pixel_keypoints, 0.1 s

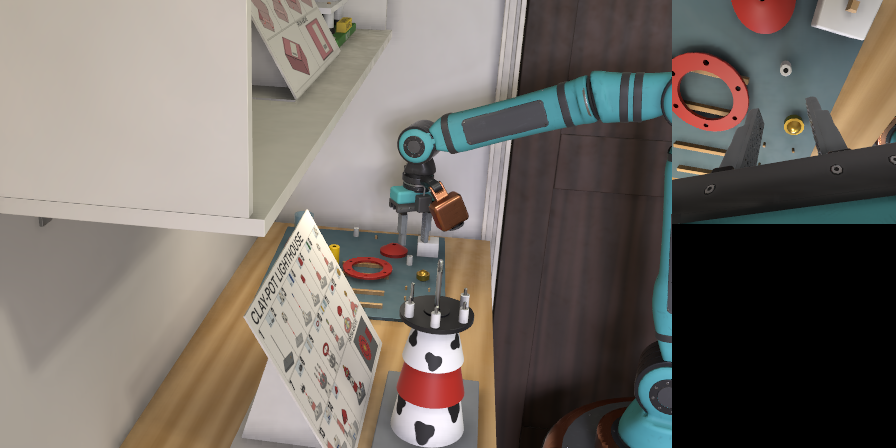R 174 32 1852, -4 93 36, 94 -10 34, 44. Camera 1557, 3 -93 -37

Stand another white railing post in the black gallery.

R577453518561529519586524518
